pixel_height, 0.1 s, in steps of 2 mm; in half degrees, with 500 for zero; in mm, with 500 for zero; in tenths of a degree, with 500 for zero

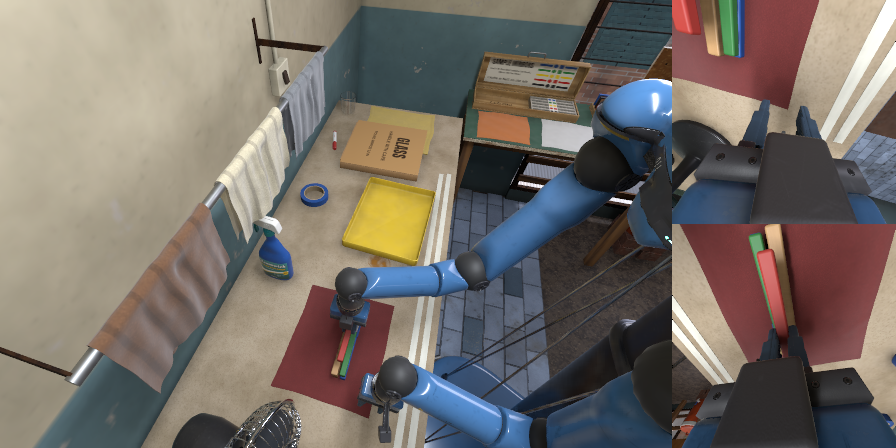R 29 930 441, 0 100 0, -96 0 29, 15. L 78 949 250, -17 99 5, 94 17 -28, 40. Base. Camera 1845, -1 75 66, 100 1 0

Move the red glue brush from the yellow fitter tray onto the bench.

R348330454500500500485 L370402448 B500500500
